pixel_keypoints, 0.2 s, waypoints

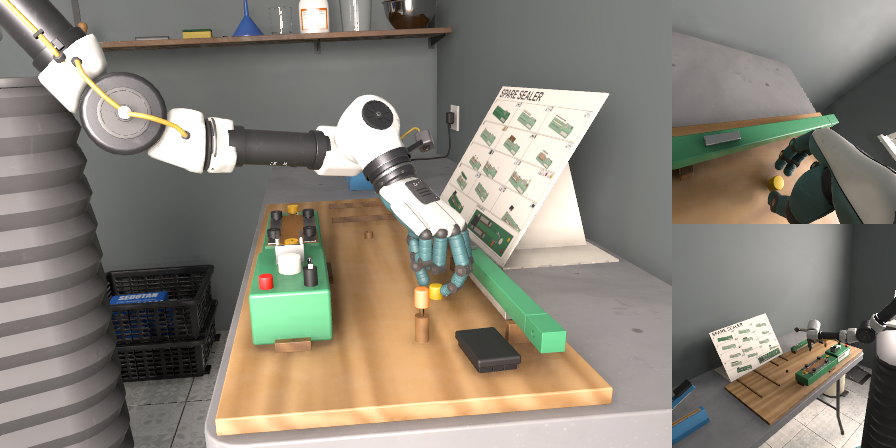R 133 74 726, 4 96 28, 69 17 -71, 26, tips 15 26 124, 24 67 125, 7 67 125, -10 41 65, -22 39 59. Base. Camera 315, -5 -96 -27

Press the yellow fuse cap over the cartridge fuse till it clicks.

R599459502585584502613598502t500500500i500500500m500500500r500500499l500500500
